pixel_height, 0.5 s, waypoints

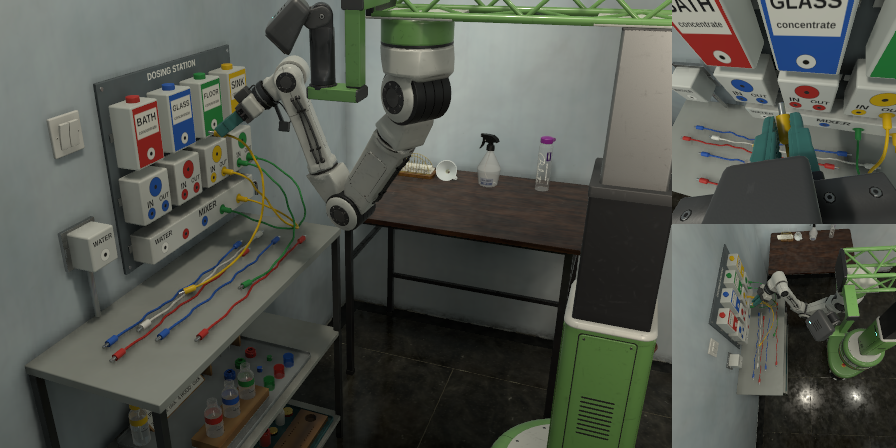R -286 453 1617, -80 60 7, 8 0 100, 14. Base. Camera 842, -1 40 91, 100 2 0

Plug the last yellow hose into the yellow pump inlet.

R239157288495524479486 B500500500
